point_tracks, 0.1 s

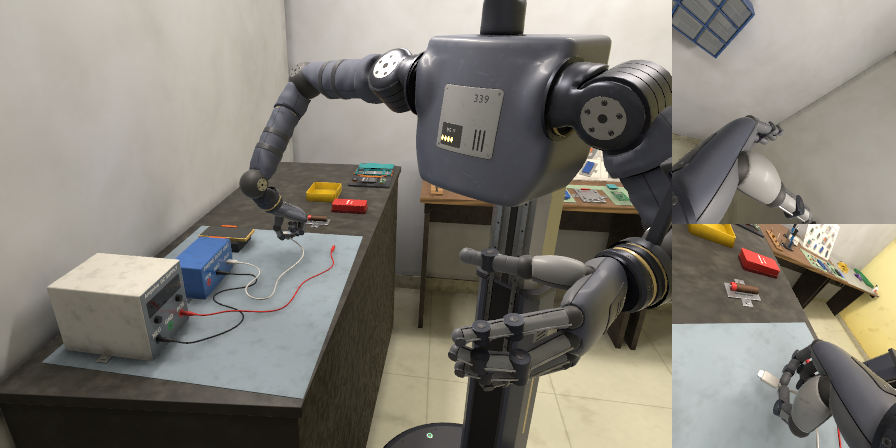R -127 45 1325, -1 90 44, 85 -22 48, 0, tips 17 37 106, 20 52 108, 7 45 64, -10 42 56, -22 42 51. L 119 63 415, -96 -5 28, 27 -53 81, 96, tips 15 12 123, 21 -106 124, 4 -106 125, -13 -107 122, -28 -104 102. Base. Camera 603, -2 -92 -39
0: (288.7, 199.9, 1.273)
1: (287.1, 239.8, 1.320)
2: (293.4, 238.1, 1.330)
3: (0.017, 0.037, 0.106)
4: (0.020, 0.052, 0.108)
5: (0.007, 0.045, 0.064)
6: (-0.010, 0.042, 0.056)
7: (-0.022, 0.042, 0.051)
10: (622.3, 307.2, 0.381)
11: (471.1, 255.7, 0.462)
12: (466.5, 341.6, 0.368)
13: (0.015, 0.012, 0.123)
14: (0.021, -0.106, 0.124)
15: (0.004, -0.106, 0.125)
16: (-0.013, -0.107, 0.122)
17: (-0.028, -0.104, 0.102)
base: (0.000, 0.000, 0.000)

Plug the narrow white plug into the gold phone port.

0: (290.6, 199.6, 1.281)
1: (289.0, 239.7, 1.326)
2: (294.3, 237.4, 1.339)
3: (0.018, 0.042, 0.104)
4: (0.020, 0.047, 0.105)
5: (0.007, 0.045, 0.063)
10: (622.1, 307.2, 0.381)
11: (470.9, 255.7, 0.462)
12: (466.3, 341.7, 0.368)
